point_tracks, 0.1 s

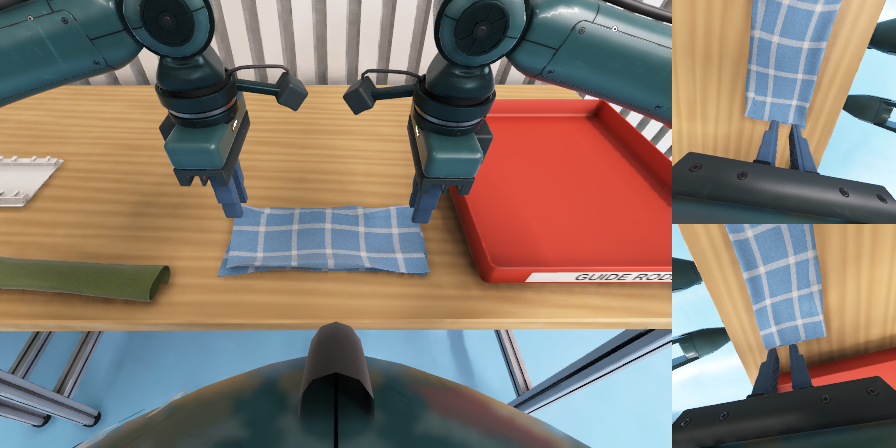R 104 -22 401, -1 65 76, 3 -76 65, 16. L -125 -28 405, 0 66 75, -2 75 -66, 16. Base. Head 0 49. Camera 377, 0 -66 -75
0: (444.8, 118.3, 0.310)
1: (421.3, 216.3, 0.389)
2: (417.3, 195.4, 0.413)
10: (205.3, 111.4, 0.315)
11: (231.1, 210.6, 0.393)
12: (237.7, 190.4, 0.416)
base: (0.000, 0.000, 0.000)
head: (0.000, 0.849)

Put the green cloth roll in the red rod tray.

0: (444.8, 118.8, 0.310)
1: (421.4, 216.6, 0.389)
2: (417.4, 195.7, 0.413)
10: (205.4, 111.6, 0.315)
11: (231.1, 210.7, 0.393)
12: (237.7, 190.5, 0.417)
base: (0.002, -0.006, 0.000)
